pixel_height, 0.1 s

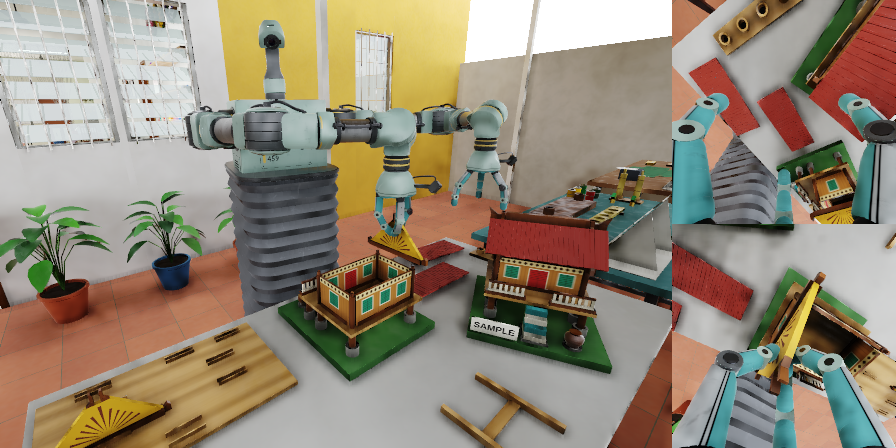R 137 284 756, 1 100 0, -79 1 -61, 2, tips 0 -14 146, 6 5 144, -5 5 145. L 424 268 958, 0 100 0, 61 0 -79, 134, tips 0 75 147, 65 -38 147, -65 -37 147. Base. Camera 530, -1 33 94, 100 2 0

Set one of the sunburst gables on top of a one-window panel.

R393233238501501499507t500518489i480487485m520487484 L478199262500500500501t500500500i499500500m500500500 B500500500
